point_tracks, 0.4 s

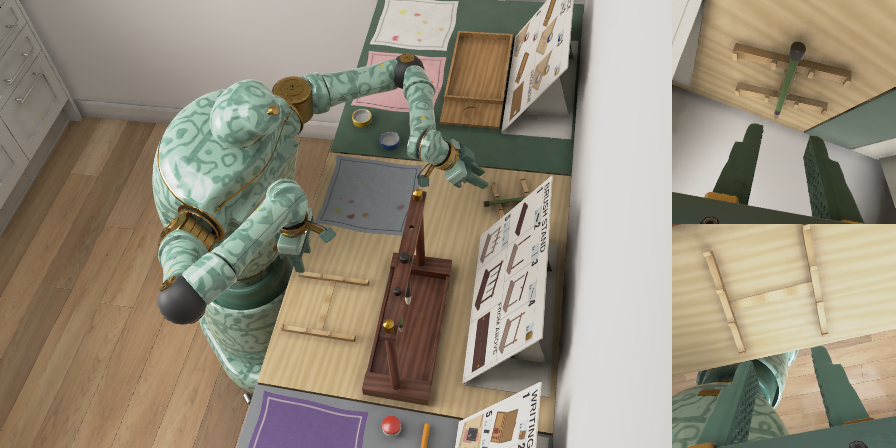R -75 76 1701, 12 60 79, -24 79 -56, 42. L 367 -117 1925, 75 35 56, -9 -79 61, 33. Base. Camera 1627, -12 -60 -79
0: (292.8, 225.3, 1.606)
1: (305.2, 245.8, 1.719)
2: (297.9, 268.6, 1.684)
10: (448.2, 158.2, 1.857)
11: (477.6, 169.2, 1.941)
12: (481.9, 184.9, 1.908)
base: (0.000, 0.000, 0.000)

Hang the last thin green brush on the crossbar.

0: (292.9, 225.4, 1.606)
1: (305.2, 245.9, 1.719)
2: (297.9, 268.7, 1.684)
10: (454.3, 182.0, 1.929)
11: (482.2, 191.6, 2.013)
12: (486.5, 207.1, 1.981)
